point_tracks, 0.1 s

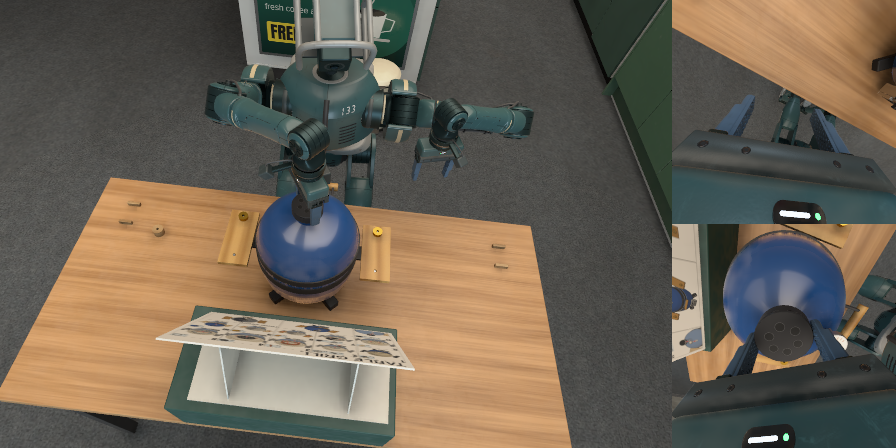R -63 -39 948, -6 56 83, -41 -77 49, 71. L 260 -139 1167, -5 56 82, -98 12 -14, 78. Base. Camera 1879, 5 -55 -83
0: (307.3, 170.2, 0.849)
1: (314.7, 221.1, 0.926)
2: (299.3, 190.8, 0.970)
10: (440.3, 141.2, 1.068)
11: (412.1, 174.4, 1.160)
12: (445.9, 170.9, 1.174)
base: (0.000, 0.000, 0.000)

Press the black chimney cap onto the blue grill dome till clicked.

0: (307.2, 171.4, 0.853)
1: (313.7, 220.3, 0.932)
2: (300.0, 193.3, 0.972)
10: (440.3, 141.2, 1.068)
11: (412.1, 174.3, 1.160)
12: (445.9, 170.8, 1.174)
